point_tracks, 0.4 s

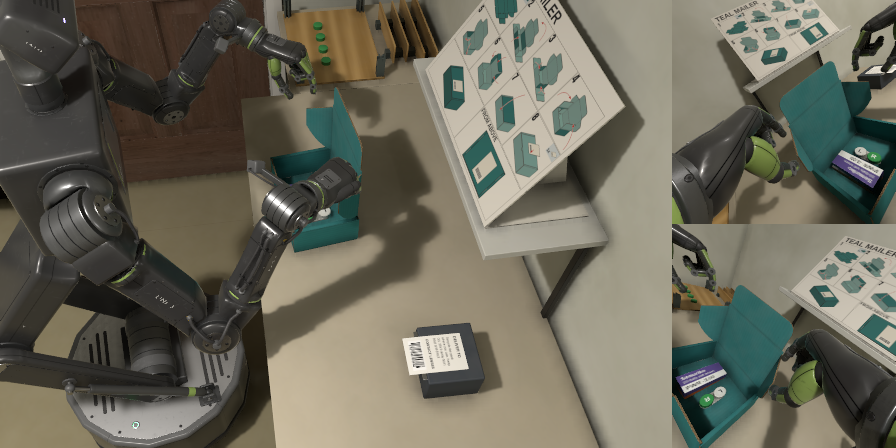R 1 -74 1247, 13 20 97, 68 -73 6, 28, tips 15 17 125, 15 76 126, 6 43 74, -10 40 66, -22 39 60. L -79 -299 1410, 34 77 54, -90 10 42, 27, tips 15 -18 125, 15 -76 126, 6 -43 74, -10 -40 66, -21 -39 59. Base. Camera 1184, 2 -60 -80
0: (327.1, 168.4, 1.130)
1: (327.4, 194.4, 1.245)
2: (343.6, 176.8, 1.248)
3: (0.015, 0.017, 0.125)
4: (0.015, 0.076, 0.126)
5: (0.006, 0.043, 0.074)
6: (-0.010, 0.040, 0.066)
7: (-0.022, 0.039, 0.060)
10: (279.2, 40.4, 1.345)
11: (290.5, 92.0, 1.420)
12: (308.9, 88.1, 1.400)
13: (0.015, -0.018, 0.125)
14: (0.015, -0.076, 0.126)
15: (0.006, -0.043, 0.074)
16: (-0.010, -0.040, 0.066)
17: (-0.021, -0.039, 0.059)
base: (0.000, 0.000, 0.000)

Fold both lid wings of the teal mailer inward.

0: (351.8, 194.6, 1.109)
1: (334.9, 209.4, 1.225)
2: (354.0, 194.9, 1.231)
3: (0.015, 0.017, 0.124)
4: (0.015, 0.077, 0.126)
7: (-0.021, 0.039, 0.060)
10: (285.2, 26.0, 1.395)
11: (288.0, 81.3, 1.446)
12: (307.4, 77.7, 1.434)
14: (0.015, -0.077, 0.126)
